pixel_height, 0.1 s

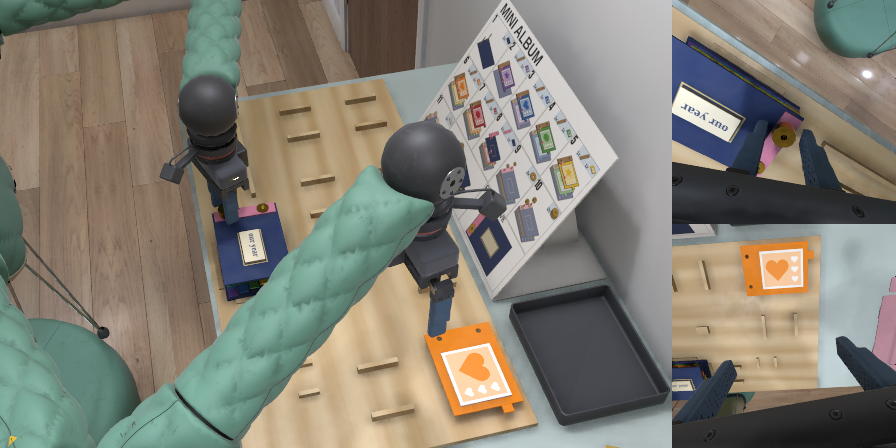R 78 826 676, 0 100 0, 39 0 -92, 110. L -199 995 991, 0 100 0, -55 0 84, 36. Camera 1065, -1 72 69, 100 2 0

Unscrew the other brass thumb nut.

R413289238500500500500 L224206070500556500500
